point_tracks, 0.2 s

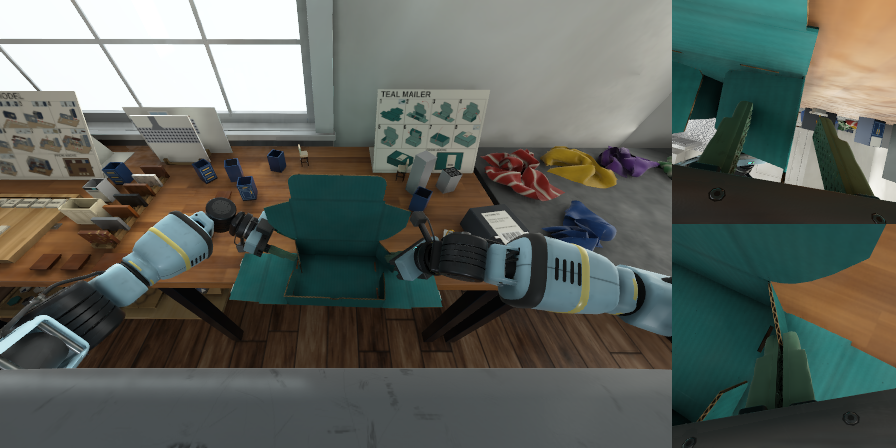R 144 87 580, -36 13 92, 81 -44 38, 2. L -112 65 620, 88 42 22, 20 -74 64, 51. Base. Head 0 50. Camera 1360, 0 -64 -77
0: (424.4, 256.8, 0.470)
1: (387.5, 258.7, 0.576)
2: (393.5, 254.5, 0.584)
10: (252.8, 228.6, 0.594)
11: (298.4, 236.6, 0.642)
12: (290.3, 257.4, 0.597)
base: (0.000, 0.000, 0.000)
head: (0.000, 0.873)

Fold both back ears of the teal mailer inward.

0: (424.2, 256.8, 0.471)
1: (387.6, 258.6, 0.577)
2: (393.1, 254.8, 0.585)
10: (256.4, 228.0, 0.596)
11: (299.9, 240.2, 0.635)
12: (295.5, 251.9, 0.610)
